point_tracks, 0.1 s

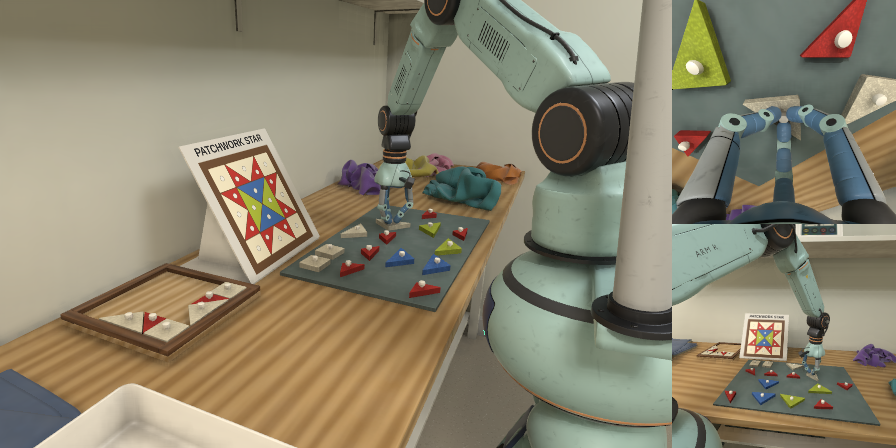R 146 -17 1227, -1 95 32, -98 -7 19, 9, tips 0 -12 147, 11 6 146, -11 6 147. Base. Camera 419, 1 -95 -33
0: (392.7, 171.8, 1.189)
1: (396.0, 217.1, 1.225)
2: (384.9, 216.3, 1.230)
3: (0.000, -0.012, 0.147)
4: (0.011, 0.006, 0.146)
5: (-0.011, 0.006, 0.147)
base: (0.000, 0.000, 0.000)

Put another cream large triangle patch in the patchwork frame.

0: (392.9, 168.7, 1.186)
1: (394.4, 214.0, 1.223)
2: (386.8, 213.5, 1.227)
3: (0.000, -0.005, 0.144)
4: (0.004, 0.002, 0.143)
5: (-0.004, 0.003, 0.143)
